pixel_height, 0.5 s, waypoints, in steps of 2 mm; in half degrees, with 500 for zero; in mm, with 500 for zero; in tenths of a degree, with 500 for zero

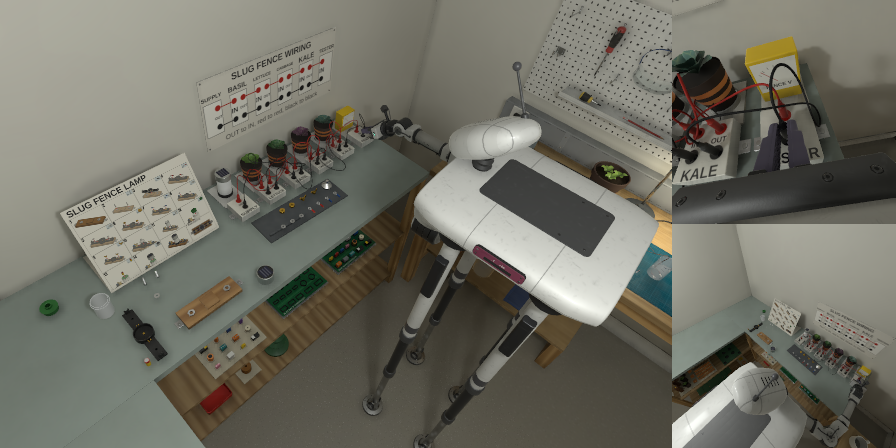R 243 1249 1636, -60 56 57, 69 1 72, 10. Base. Camera 2166, 7 76 65, 100 -9 0

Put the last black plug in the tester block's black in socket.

R364131454500500500490 B500500500
